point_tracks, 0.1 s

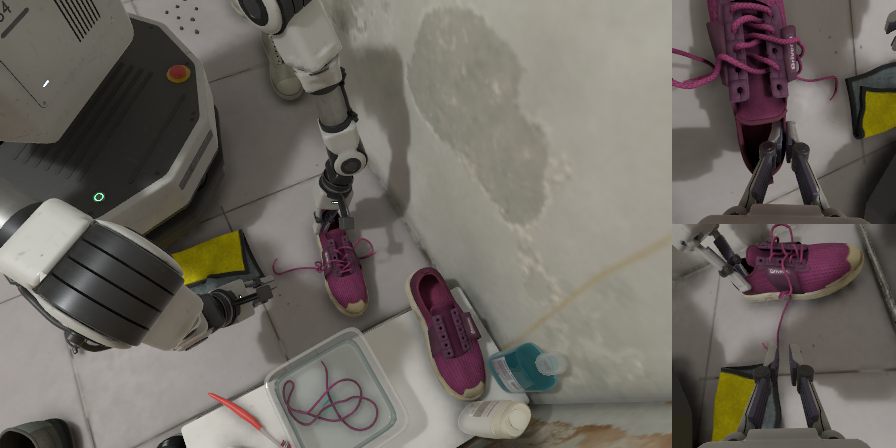R -142 130 873, 46 -15 87, 38 92 -5, 13. L -34 6 959, -25 64 72, -94 2 -35, 3. Camera 947, 5 -40 -91
0: (226.6, 304.2, 0.768)
1: (263.5, 278.6, 0.874)
2: (269.4, 293.3, 0.872)
10: (332.9, 188.4, 0.872)
11: (315.0, 225.7, 0.955)
12: (324.7, 225.4, 0.963)

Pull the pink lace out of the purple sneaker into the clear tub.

0: (239.8, 301.3, 0.757)
1: (275.6, 275.7, 0.862)
2: (281.6, 290.6, 0.861)
10: (331.9, 189.0, 0.877)
11: (314.5, 226.2, 0.960)
12: (323.0, 226.0, 0.967)
